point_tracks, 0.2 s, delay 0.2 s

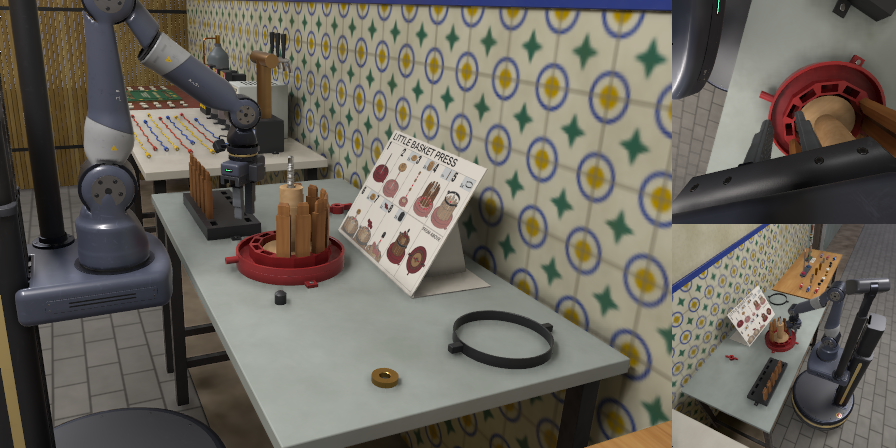R -207 -30 1423, -2 94 33, 43 -29 86, 32. Base. Camera 587, 3 -94 -33
0: (242.3, 158.1, 1.383)
1: (237.2, 213.1, 1.400)
2: (250.0, 206.8, 1.445)
base: (0.000, 0.000, 0.000)

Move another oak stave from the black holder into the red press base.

0: (228.7, 152.7, 1.465)
1: (221.6, 204.2, 1.485)
2: (238.5, 199.6, 1.523)
